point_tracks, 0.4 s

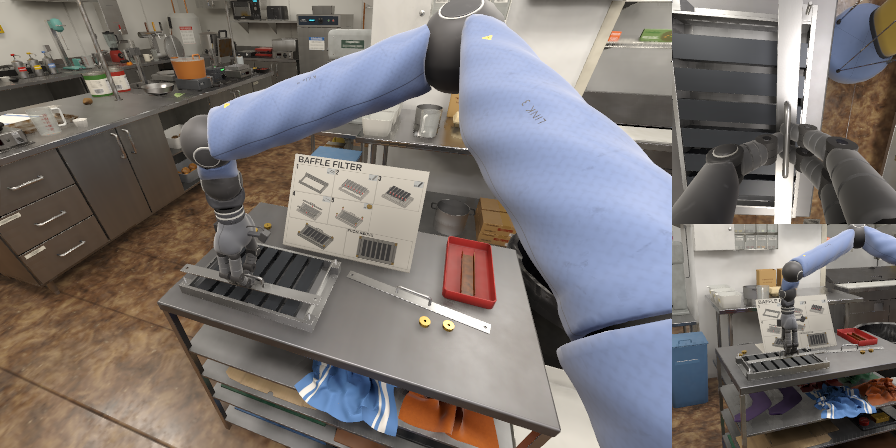R -226 131 737, 1 82 57, -32 54 -78, 0, tips 0 -5 174, 15 4 176, -15 4 176. Head -9 35. Camera 634, 0 -81 -58
0: (235.6, 237.2, 0.668)
1: (247.3, 272.4, 0.745)
2: (242.9, 277.9, 0.729)
3: (0.000, -0.005, 0.174)
4: (0.015, 0.004, 0.176)
5: (-0.015, 0.004, 0.176)
head: (-0.154, 0.617)

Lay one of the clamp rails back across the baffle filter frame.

0: (233.3, 238.2, 0.671)
1: (245.0, 272.9, 0.749)
2: (240.4, 278.4, 0.733)
3: (0.000, 0.011, 0.165)
4: (0.015, -0.009, 0.169)
5: (-0.015, -0.010, 0.170)
